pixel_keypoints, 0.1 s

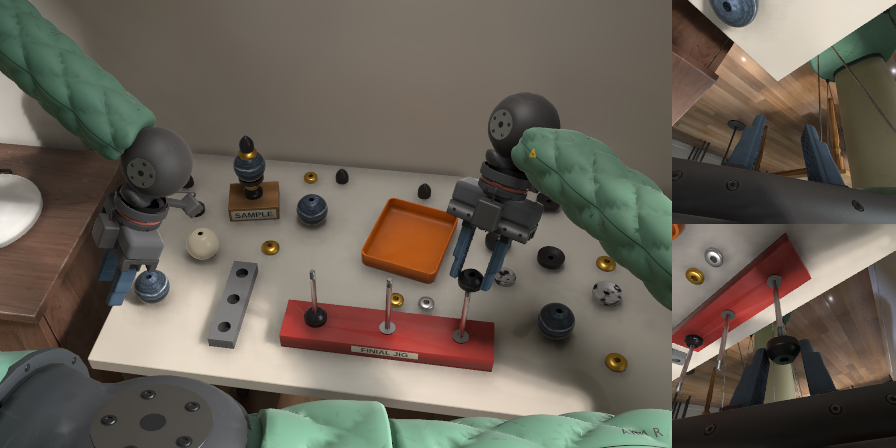R 185 68 965, -25 91 33, 84 37 -39, 34. L -312 84 990, -42 78 47, 46 63 -63, 40. Base. Camera 913, -2 -70 -71

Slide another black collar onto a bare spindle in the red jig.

R662457503618569500648588504 L301489500
